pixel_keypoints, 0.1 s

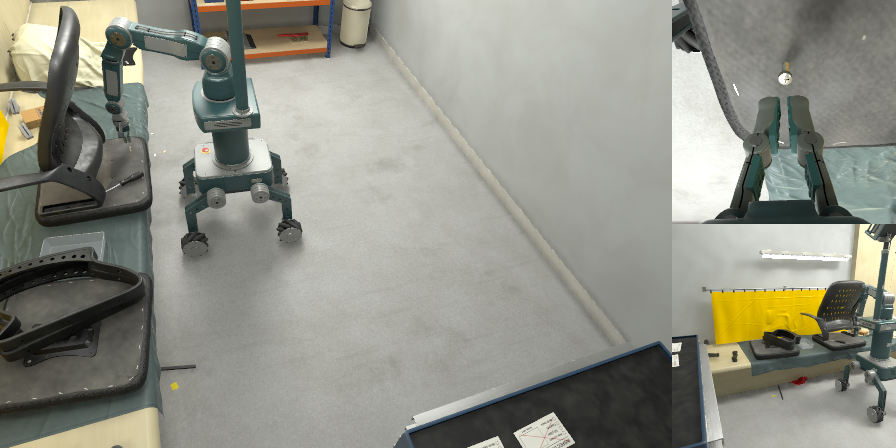R -1013 -408 2138, -9 65 76, -94 19 -27, 5. Base. Camera 1569, 9 -65 -75

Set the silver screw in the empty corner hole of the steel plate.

R285343500297373502287375499 B500500500
